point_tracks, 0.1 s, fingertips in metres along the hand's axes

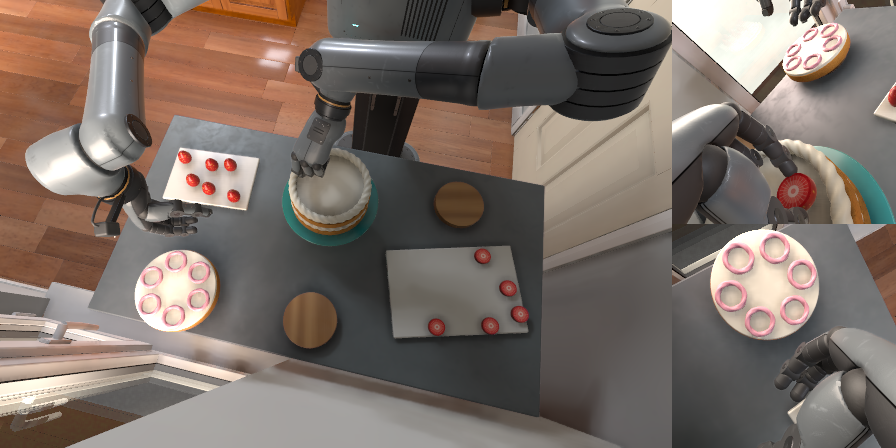R -259 -9 625, 74 10 67, -66 34 67, 49, tips 17 14 124, 27 80 124, 6 80 124, -16 80 121. L -50 -122 709, 0 32 95, 50 -82 28, 15, tips 17 -23 123, 25 -66 124, 6 -44 65, -13 -42 58. Base. Camera 1614, 0 -33 -95
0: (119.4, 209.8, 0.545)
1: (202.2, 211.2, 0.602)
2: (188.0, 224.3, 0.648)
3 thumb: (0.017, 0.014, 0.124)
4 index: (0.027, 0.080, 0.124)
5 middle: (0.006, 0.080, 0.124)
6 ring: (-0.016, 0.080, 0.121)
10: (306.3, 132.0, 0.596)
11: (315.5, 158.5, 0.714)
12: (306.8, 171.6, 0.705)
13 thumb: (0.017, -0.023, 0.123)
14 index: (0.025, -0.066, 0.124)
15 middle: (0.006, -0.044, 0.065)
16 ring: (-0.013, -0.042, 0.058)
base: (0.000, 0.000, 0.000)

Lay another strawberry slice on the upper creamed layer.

0: (119.4, 209.6, 0.545)
1: (202.1, 211.1, 0.602)
2: (188.1, 224.2, 0.648)
5 middle: (0.006, 0.079, 0.124)
10: (306.8, 133.1, 0.598)
11: (314.1, 162.0, 0.714)
12: (308.9, 169.7, 0.709)
13 thumb: (0.017, -0.029, 0.123)
14 index: (0.024, -0.061, 0.123)
15 middle: (0.006, -0.044, 0.066)
